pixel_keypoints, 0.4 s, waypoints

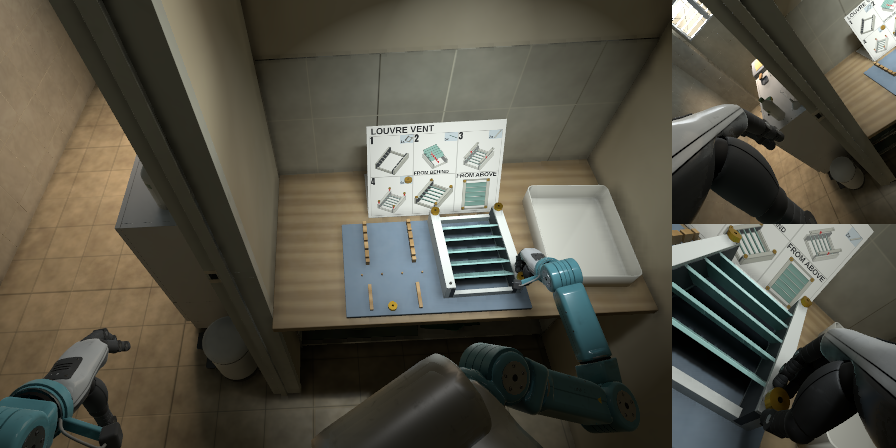R 510 142 1244, 4 58 82, 7 -82 57, 24, tips 15 27 124, 21 67 125, 4 66 125. L -308 227 634, 4 57 82, 18 80 -57, 96, tips 15 12 123, 21 -106 124, 4 -106 125. Base. Camera 1216, -4 -57 -82

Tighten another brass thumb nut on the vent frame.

R698541500693584502675567499t500500500i500501500m500502500 B500500500
